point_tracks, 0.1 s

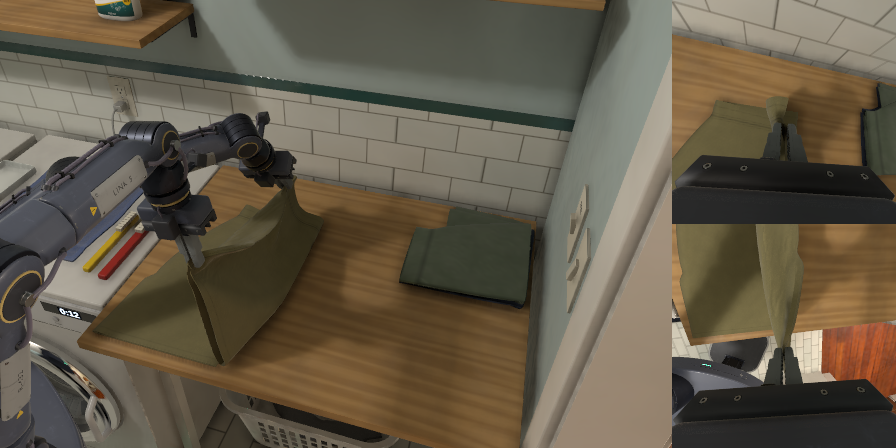R -240 59 975, 15 79 60, 94 7 -32, 3. L -117 -94 1310, 30 34 89, 94 5 -34, 8. Base. Camera 927, -1 -77 -64
0: (171.1, 200.4, 0.903)
1: (187.7, 256.9, 0.979)
2: (199.6, 258.1, 0.971)
10: (261.9, 158.9, 1.203)
11: (289.4, 182.2, 1.305)
12: (278.1, 181.9, 1.315)
base: (0.000, 0.000, 0.000)

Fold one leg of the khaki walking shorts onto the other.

0: (171.2, 200.2, 0.903)
1: (187.2, 256.7, 0.979)
2: (200.3, 258.0, 0.971)
10: (261.9, 158.9, 1.203)
11: (289.2, 182.2, 1.306)
12: (278.4, 181.9, 1.315)
